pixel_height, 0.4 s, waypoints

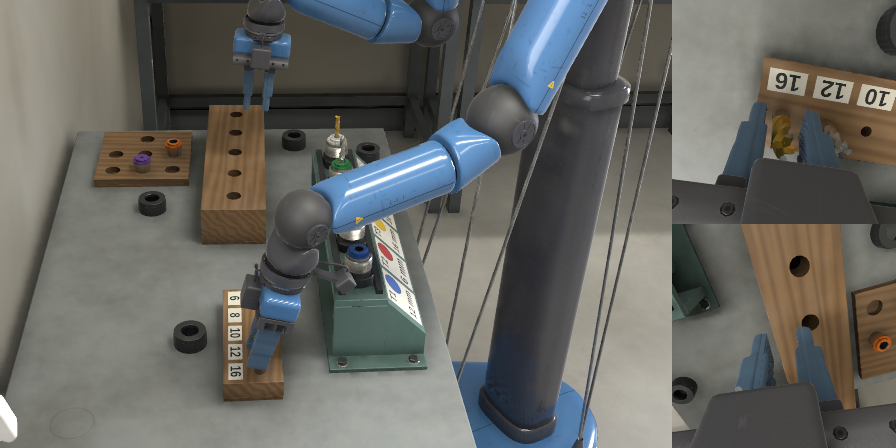R -112 750 1545, -10 99 -4, -100 -10 -2, 22. L -75 877 1024, -26 97 -3, -9 0 100, 29. Base. Camera 947, 2 54 84, 100 -4 0

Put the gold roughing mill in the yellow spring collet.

R255100197 L257350070500500500478 B500500500
